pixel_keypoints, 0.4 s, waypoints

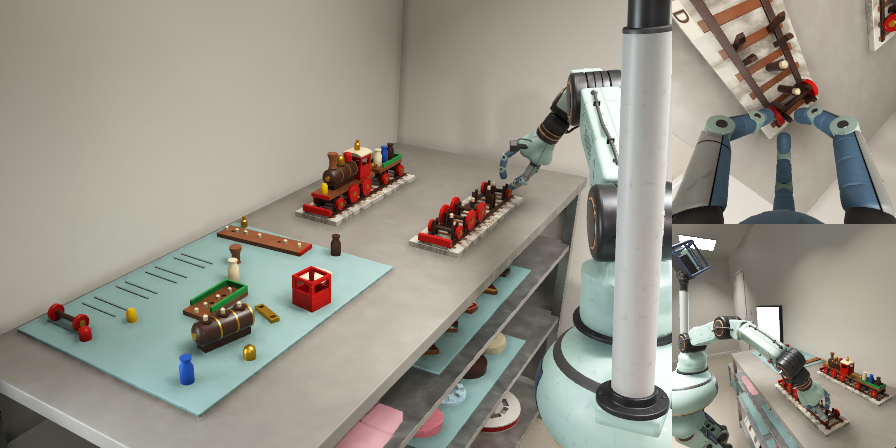R 457 -114 1860, -41 67 62, 7 -65 75, 28, tips 0 -22 146, 19 11 146, -19 11 146. Base. Camera 683, 1 -92 -39

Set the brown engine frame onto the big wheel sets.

R687356483668428471657397489t500478500i519511500m481510500 B500500500
